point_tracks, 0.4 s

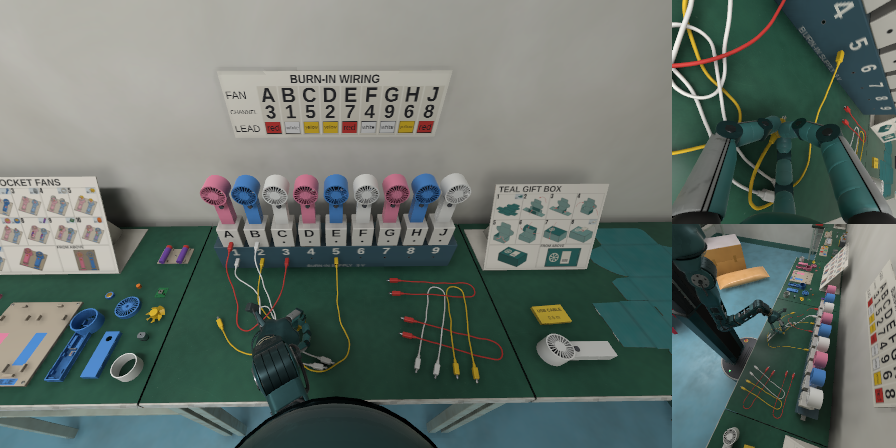R -89 252 697, 33 -1 94, 92 -20 -33, 2, tips 0 -13 151, 1 1 145, -11 6 151. Base. Head 0 46. Camera 726, 0 -70 -72
0: (274.7, 341.5, 0.584)
1: (296.4, 322.1, 0.701)
2: (303.9, 321.4, 0.694)
3: (0.000, -0.013, 0.151)
4: (0.001, 0.001, 0.145)
5: (-0.011, 0.006, 0.151)
base: (0.000, 0.000, 0.000)
head: (0.001, 0.798)

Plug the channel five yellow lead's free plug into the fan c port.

0: (272.1, 335.1, 0.560)
1: (294.8, 316.1, 0.677)
2: (302.9, 315.3, 0.670)
3: (0.000, 0.005, 0.139)
4: (-0.008, -0.005, 0.138)
5: (0.011, -0.010, 0.133)
